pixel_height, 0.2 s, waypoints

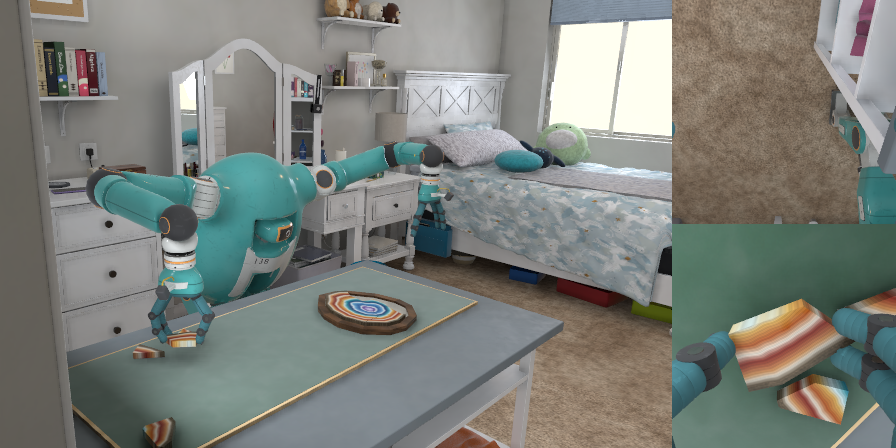R -300 512 1064, -1 100 -1, -99 -1 17, 55, tips 0 -37 145, 12 36 147, -12 35 147. L 307 465 1785, 0 100 0, -70 0 -72, 126, tips 0 75 145, 12 -74 147, -12 -74 147. Base. Camera 575, 1 25 97, 100 -2 0

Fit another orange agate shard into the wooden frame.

R213327063500515500485t500512498i500491499m500491499 L427227110 B500500500
